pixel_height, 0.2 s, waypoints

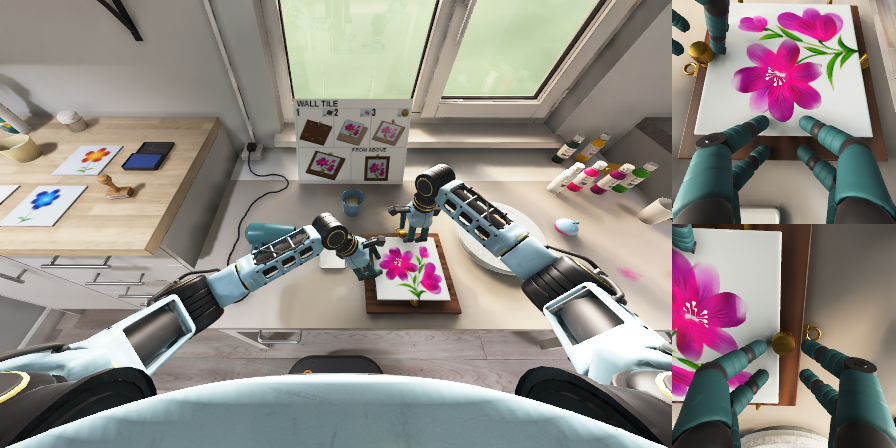R 235 599 386, 0 100 0, -3 0 100, 35, tips 19 -25 131, 19 25 130, -19 25 131, -19 -25 131. L 108 613 280, 56 83 0, 0 0 -100, 30, tips 19 23 131, 19 -23 131, -19 -23 131, -19 23 131. Base. Head 0 55. Camera 653, 0 82 57, 100 0 0

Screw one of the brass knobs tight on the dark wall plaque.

R407228054500425500500t500500500i500500501m500500500r500500500 L371265034499500500499i500500500m500496501r500501500 B500500500 E501500
